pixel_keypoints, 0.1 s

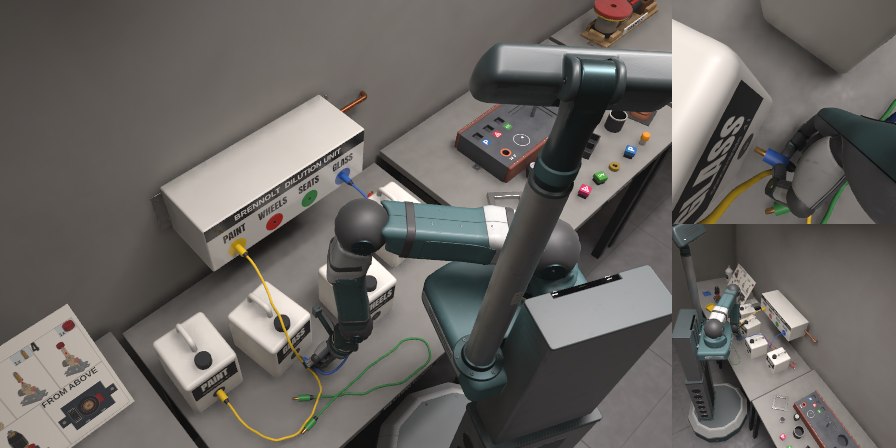R -68 354 1535, -73 63 26, 42 11 90, 3, tips 19 34 107, 18 58 108, 6 45 63. Base. Camera 1469, 0 -61 -79

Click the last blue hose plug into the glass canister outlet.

R506669499469712501472711497t501522485i505478485m500500500 B500500500
